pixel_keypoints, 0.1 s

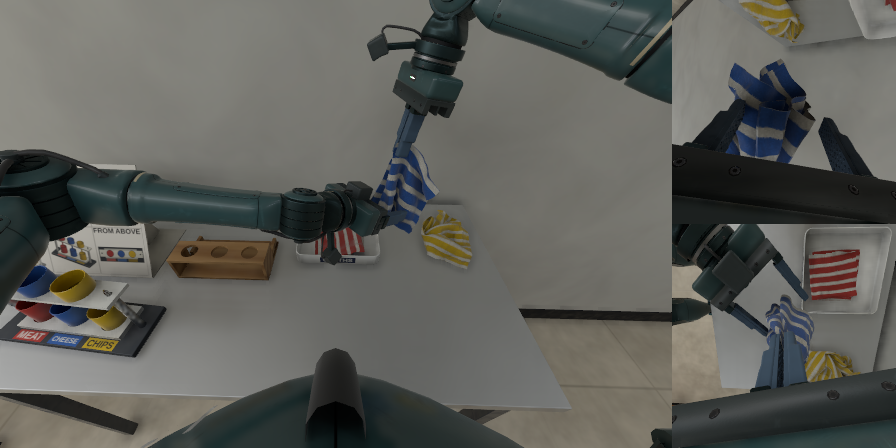R 115 -133 441, -19 75 63, -20 -66 73, 3. L 94 -40 512, 68 -12 72, -67 -51 55, 82. Base. Head 0 43. Camera 584, 0 -73 -68

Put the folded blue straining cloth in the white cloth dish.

R593269500568391495561380504 L505477497528454494563487501 B500500500
